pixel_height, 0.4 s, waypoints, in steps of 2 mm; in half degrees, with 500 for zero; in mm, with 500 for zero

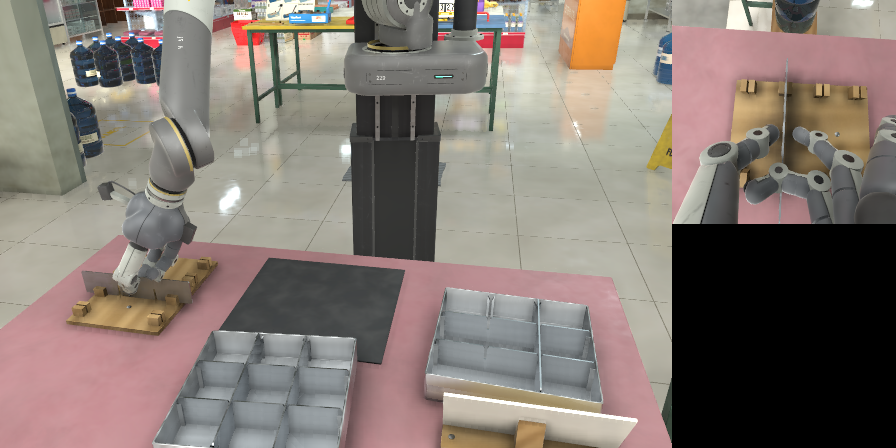R -361 502 839, -44 89 11, 23 0 97, 18, tips 0 -19 175, 30 123 159, 0 22 178, -30 -25 119. Camera 1350, -2 44 90, 100 4 0

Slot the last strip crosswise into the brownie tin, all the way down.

R136277424500500500482t500512497i500501499m500488496r500500500
